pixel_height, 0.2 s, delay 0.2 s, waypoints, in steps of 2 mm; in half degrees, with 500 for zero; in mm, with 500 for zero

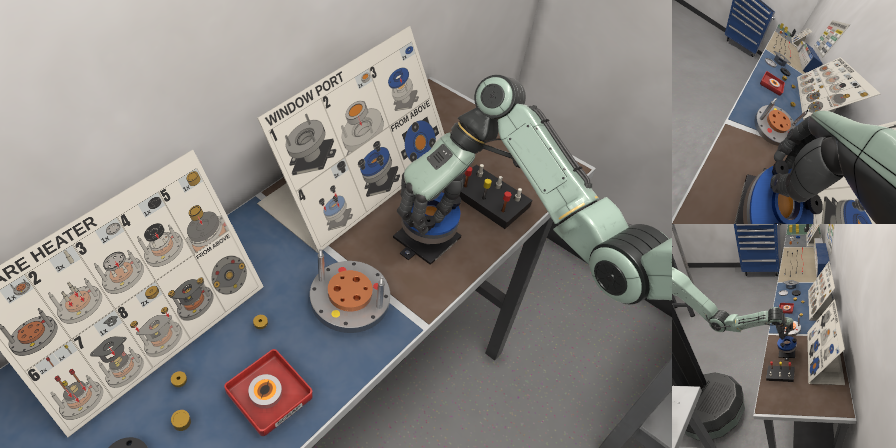R 173 910 788, 0 100 0, -90 0 -44, 19, tips 19 37 149, 31 75 151, 8 75 150, -13 49 80. Camera 1899, 0 76 65, 100 0 0

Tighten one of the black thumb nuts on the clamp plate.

R428218494500502500495t501507497i499495498m500494498r500500499
